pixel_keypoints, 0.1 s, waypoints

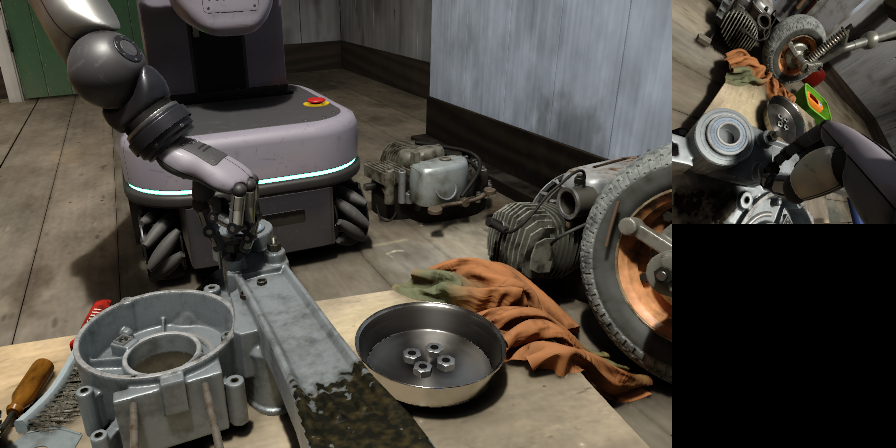R -107 18 610, 4 92 39, 98 4 -19, 8, tips 14 24 105, 13 53 106, 6 37 55, -8 35 49. Camera 465, -4 -92 -39

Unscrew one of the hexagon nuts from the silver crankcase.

R382353500387518514404531486t499498500i499503500m500500500r500500501
